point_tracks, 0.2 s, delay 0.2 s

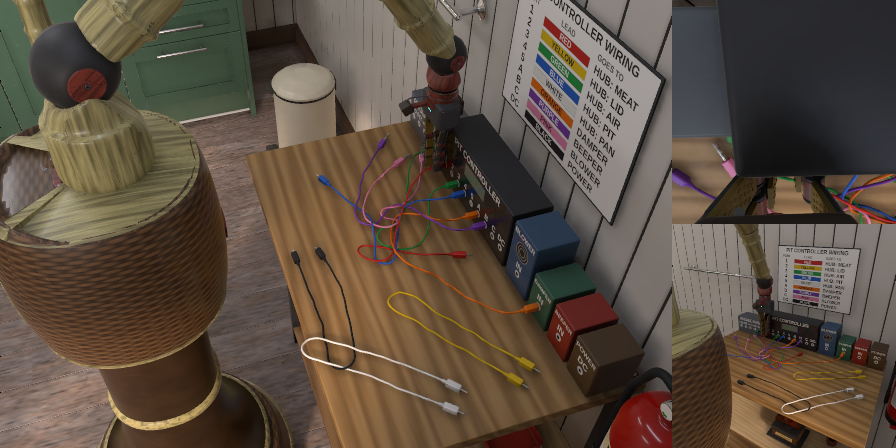R 228 -145 1583, 2 71 71, 31 67 -68, 12. Base. Camera 1088, -3 -70 -71
0: (438.8, 117.2, 1.498)
1: (431.7, 155.7, 1.594)
2: (437.3, 164.1, 1.573)
base: (0.000, 0.000, 0.000)

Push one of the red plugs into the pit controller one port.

0: (438.3, 117.3, 1.498)
1: (430.3, 154.4, 1.597)
2: (437.7, 165.5, 1.569)
